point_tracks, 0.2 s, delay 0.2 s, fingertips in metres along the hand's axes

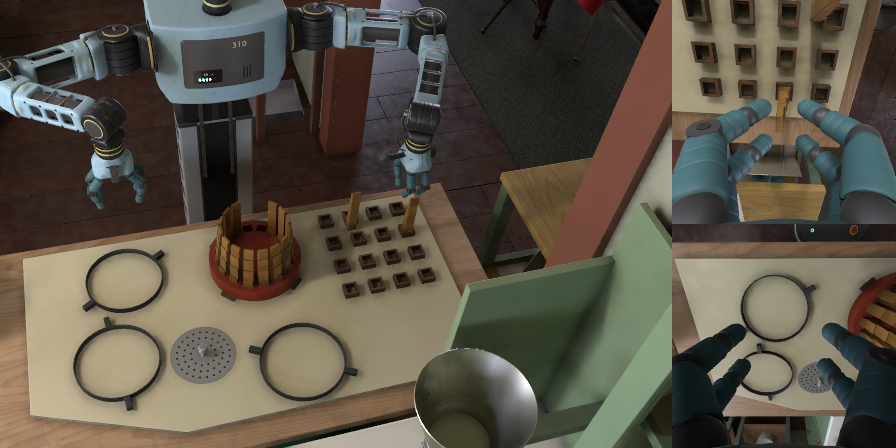R -474 -64 1747, -7 65 76, 96 -17 24, 65, tips 19 -40 131, 19 40 131, -19 41 131, -19 -40 131. L 177 -92 1939, -8 66 75, -32 -73 60, 21, tips 19 19 131, 19 -19 131, -19 -19 131, -19 19 131. Base. Camera 2455, 7 -65 -76
0: (110.1, 154.3, 1.656)
1: (98.0, 196.7, 1.737)
2: (137.5, 190.4, 1.757)
3 thumb: (0.019, -0.040, 0.131)
4 index: (0.019, 0.040, 0.131)
5 middle: (-0.019, 0.041, 0.131)
6 ring: (-0.019, -0.040, 0.131)
10: (415.7, 149.0, 1.849)
11: (404.8, 179.0, 1.952)
12: (411.2, 190.9, 1.927)
13 thumb: (0.019, 0.019, 0.131)
14 index: (0.019, -0.019, 0.131)
15 middle: (-0.019, -0.019, 0.131)
16 ring: (-0.019, 0.019, 0.131)
base: (0.000, 0.000, 0.000)

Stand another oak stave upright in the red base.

0: (110.2, 154.4, 1.656)
1: (98.1, 196.7, 1.737)
2: (137.5, 190.5, 1.757)
5 middle: (-0.019, 0.040, 0.131)
10: (429.5, 154.5, 1.869)
11: (418.5, 183.5, 1.972)
12: (424.4, 195.6, 1.946)
13 thumb: (0.019, 0.018, 0.131)
15 middle: (-0.019, -0.018, 0.131)
